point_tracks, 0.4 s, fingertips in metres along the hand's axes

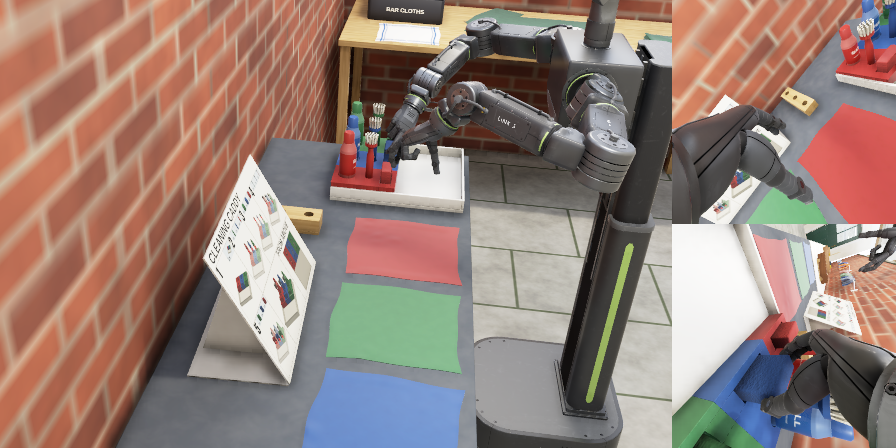R 153 -212 2177, -55 69 47, -13 49 -86, 57, tips 13 6 104, 20 75 105, 6 75 105, -8 34 48, -18 34 44. L 173 -127 1722, -4 87 50, 93 21 -29, 81, tips 12 8 104, 20 -86 105, 5 -86 106, -9 -34 56, -18 -33 50. Base. Camera 996, 4 -87 -50
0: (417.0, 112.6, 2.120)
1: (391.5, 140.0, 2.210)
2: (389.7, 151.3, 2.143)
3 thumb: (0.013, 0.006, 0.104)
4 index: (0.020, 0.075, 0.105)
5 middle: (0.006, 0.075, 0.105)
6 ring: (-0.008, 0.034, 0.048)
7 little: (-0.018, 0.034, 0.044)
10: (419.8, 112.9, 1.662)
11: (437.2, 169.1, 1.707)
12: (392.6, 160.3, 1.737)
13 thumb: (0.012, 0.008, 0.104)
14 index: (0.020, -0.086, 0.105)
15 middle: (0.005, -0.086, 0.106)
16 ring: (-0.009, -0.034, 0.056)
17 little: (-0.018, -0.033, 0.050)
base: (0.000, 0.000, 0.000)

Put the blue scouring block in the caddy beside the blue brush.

0: (416.7, 117.1, 2.127)
1: (391.2, 145.3, 2.210)
2: (389.7, 154.6, 2.156)
3 thumb: (0.014, 0.021, 0.104)
4 index: (0.019, 0.068, 0.105)
5 middle: (0.005, 0.068, 0.104)
6 ring: (-0.008, 0.034, 0.047)
10: (419.9, 113.0, 1.662)
11: (437.1, 169.2, 1.707)
12: (392.6, 160.3, 1.736)
14 index: (0.020, -0.086, 0.106)
15 middle: (0.005, -0.087, 0.106)
16 ring: (-0.009, -0.033, 0.055)
17 little: (-0.018, -0.033, 0.049)
